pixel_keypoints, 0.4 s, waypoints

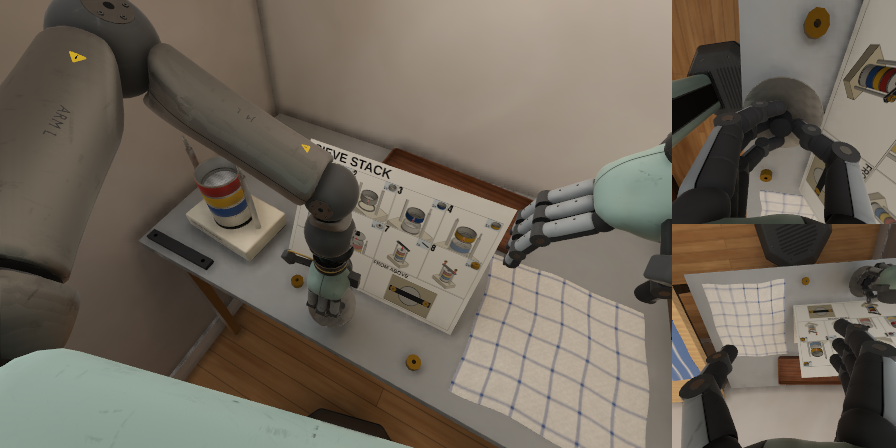R 263 44 338, 0 60 80, -88 -37 28, 112, tips 0 -65 145, 23 64 147, 0 64 147, -23 64 147. L -7 154 653, 1 61 79, 42 -72 55, 20, tips 0 17 144, 23 -7 143, 0 -21 147, -23 -5 144. Base. Camera 690, 0 -61 -80

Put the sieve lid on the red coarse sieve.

R835443500814598498674522502t500500500i500500500m500500500r500500500 L438513465450557465445573476t500490495i500501500m500517494r500500500 B500500500
